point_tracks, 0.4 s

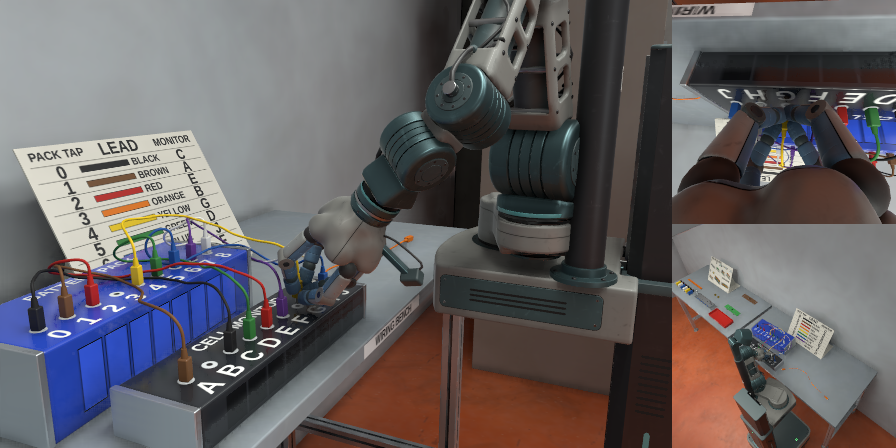R -41 90 833, -52 67 54, -84 -30 -45, 4, tips 0 -5 156, 10 0 157, 0 18 155, -16 0 155. Base. Camera 360, -1 -97 -23
0: (351.6, 230.5, 0.769)
1: (313.3, 289.5, 0.839)
2: (298.1, 285.1, 0.828)
3: (0.000, -0.005, 0.156)
4: (0.010, 0.000, 0.157)
5: (0.000, 0.018, 0.155)
6: (-0.016, 0.000, 0.155)
base: (0.000, 0.000, 0.000)

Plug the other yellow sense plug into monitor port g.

0: (352.6, 237.1, 0.767)
1: (312.2, 294.4, 0.836)
2: (299.8, 290.9, 0.827)
3: (0.000, 0.015, 0.143)
4: (-0.023, 0.000, 0.133)
5: (0.001, -0.010, 0.137)
6: (0.011, 0.000, 0.137)
